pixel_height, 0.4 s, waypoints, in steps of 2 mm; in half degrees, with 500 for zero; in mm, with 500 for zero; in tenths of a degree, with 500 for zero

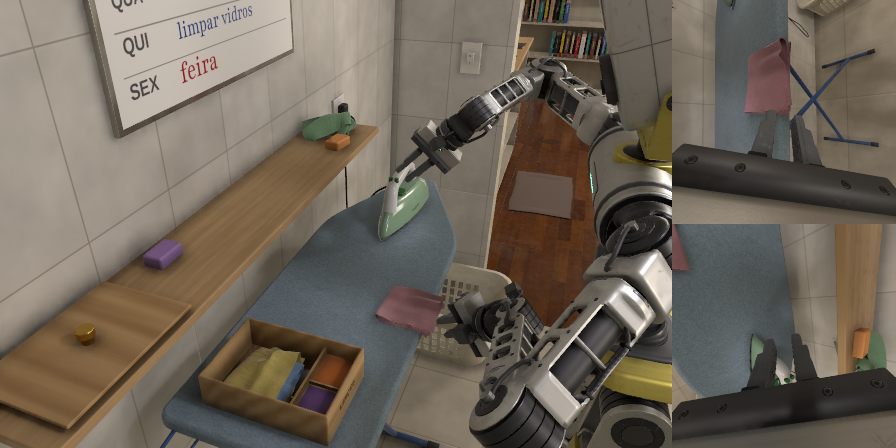R 151 537 1165, -66 73 20, -69 -69 23, 20. L 207 729 850, -40 62 67, 47 77 -43, 20. Base. Camera 1653, -1 50 87, 100 2 0

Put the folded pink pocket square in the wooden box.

R386130589521534532500 L451330458498504514500
